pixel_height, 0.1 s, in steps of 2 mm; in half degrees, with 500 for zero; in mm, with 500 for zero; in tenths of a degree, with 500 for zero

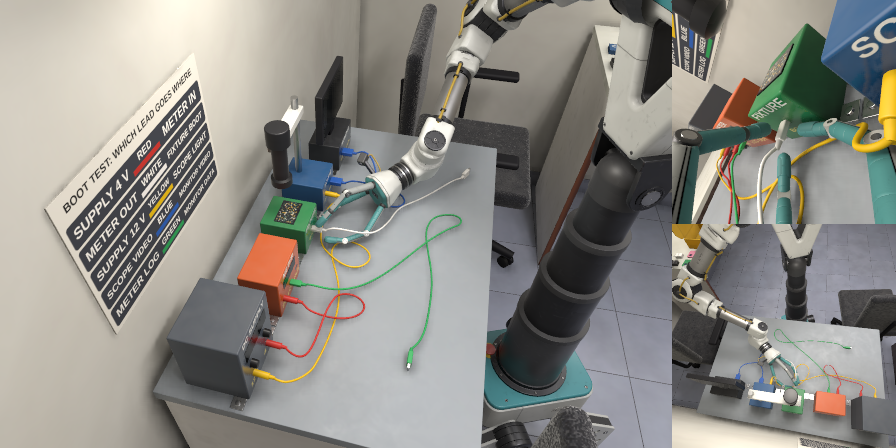R -28 798 763, -80 22 -56, 15 97 18, 33, tips 0 -23 200, 20 12 198, -19 11 199. Base. Camera 1635, 0 71 70, 100 0 0

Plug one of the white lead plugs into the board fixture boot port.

R325228418504501499505t500499500i508502503m499500500 B500500500
